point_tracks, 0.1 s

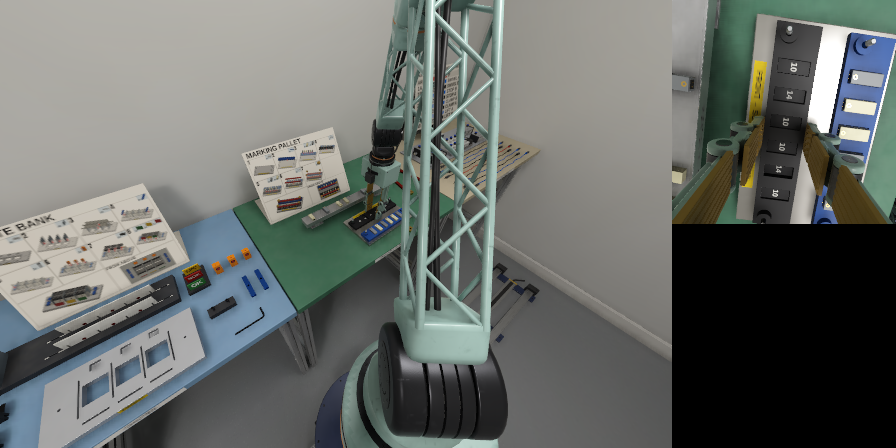R 162 -60 1002, 0 70 72, 62 56 -55, 47. Camera 717, 0 -70 -72
0: (376.4, 186.3, 0.916)
1: (367.3, 205.0, 1.021)
2: (378.6, 213.3, 0.984)

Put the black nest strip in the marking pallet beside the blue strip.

0: (376.4, 186.3, 0.916)
1: (366.1, 204.1, 1.025)
2: (379.8, 214.2, 0.980)
